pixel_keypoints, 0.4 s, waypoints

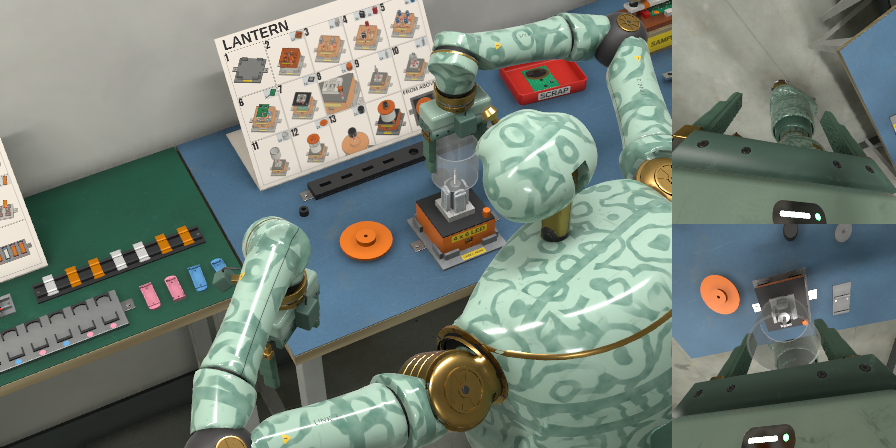R 204 -117 1916, 7 70 71, 90 -35 25, 81. L -63 179 1605, 7 70 71, 45 -65 60, 110. Base. Camera 1471, -7 -71 -71

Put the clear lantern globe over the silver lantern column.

R617355522593447521642420520 L447602500
